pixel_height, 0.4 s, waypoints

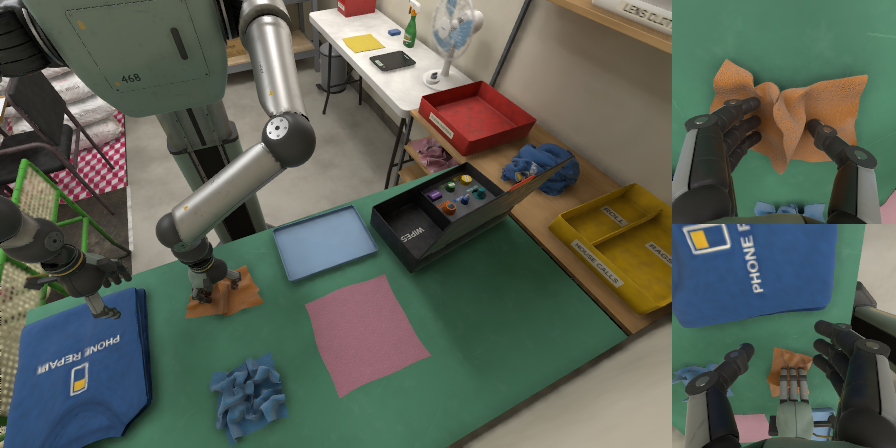R -508 662 280, 0 100 0, -36 0 93, 69, tips 0 -45 145, 23 42 147, 0 42 147, -23 42 147. L -324 798 358, -2 100 0, 96 2 29, 53, tips 0 36 145, 23 -35 146, 0 -34 147, -23 -34 146. Base. Camera 820, 0 81 59, 100 0 0

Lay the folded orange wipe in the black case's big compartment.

R114295158500500500501t500500500i500500500m500500500r500500500 L220288023500500500485t500492500i500507500m500508500r500508500 B500500500
